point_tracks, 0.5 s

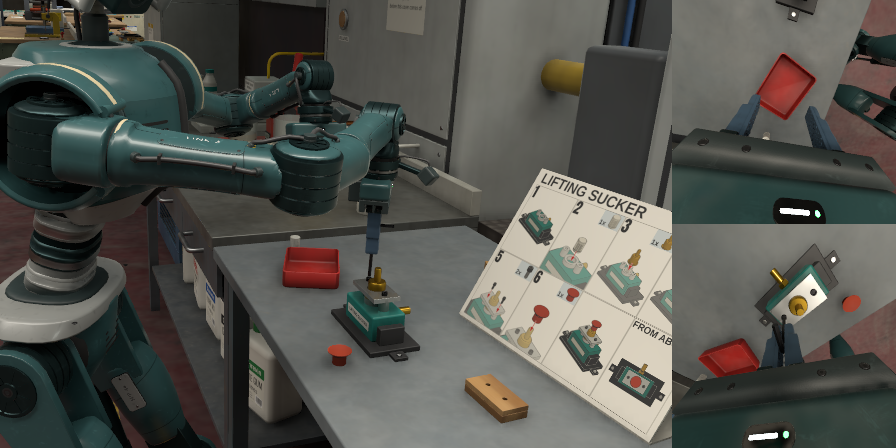R 61 36 1192, -6 95 31, -13 30 -94, 4. L -35 -76 1384, 3 99 12, -92 7 -38, 64. Base. Camera 547, 5 -95 -31
0: (376.9, 175.0, 1.154)
1: (371.9, 241.9, 1.203)
2: (370.8, 246.7, 1.180)
10: (314.9, 122.1, 1.370)
11: (296.6, 185.3, 1.368)
12: (336.7, 183.1, 1.400)
base: (0.000, 0.000, 0.000)

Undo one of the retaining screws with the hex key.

0: (376.2, 176.0, 1.154)
1: (375.8, 244.6, 1.196)
2: (365.5, 245.8, 1.187)
